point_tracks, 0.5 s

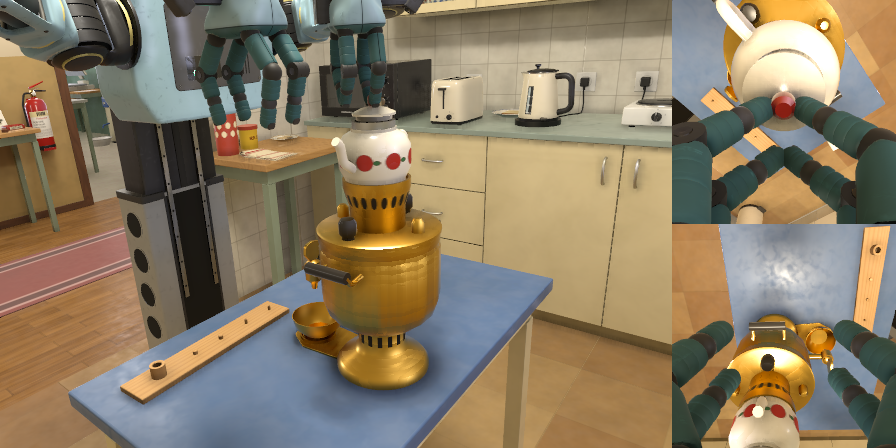R -90 -123 566, 6 95 32, -77 -17 62, 63, tips 19 -40 131, 19 39 131, -19 39 131, -19 -39 131. L 29 -168 676, 6 94 33, 19 31 -93, 10, tips 19 13 130, 19 -14 130, -19 -6 128, -19 6 128. Base. Camera 476, -6 -94 -33
0: (241.3, -7.0, 0.528)
1: (280.0, 112.5, 0.541)
2: (229.6, 110.2, 0.592)
3: (0.019, -0.040, 0.131)
4: (0.019, 0.039, 0.131)
5: (-0.019, 0.039, 0.131)
6: (-0.019, -0.039, 0.131)
10: (352.8, -3.4, 0.637)
11: (359.8, 96.4, 0.662)
12: (354.7, 94.7, 0.690)
13: (0.019, 0.013, 0.130)
14: (0.019, -0.014, 0.130)
15: (-0.019, -0.006, 0.128)
16: (-0.019, 0.006, 0.128)
base: (0.000, 0.000, 0.000)

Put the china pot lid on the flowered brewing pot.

0: (241.4, -7.1, 0.528)
1: (280.4, 112.4, 0.541)
2: (229.6, 110.1, 0.592)
4: (0.019, 0.040, 0.131)
6: (-0.019, -0.040, 0.131)
10: (353.1, 4.6, 0.640)
11: (359.1, 103.3, 0.670)
12: (355.7, 101.9, 0.689)
13: (0.019, 0.000, 0.125)
14: (0.019, 0.005, 0.122)
15: (-0.019, 0.006, 0.122)
16: (-0.019, -0.006, 0.122)
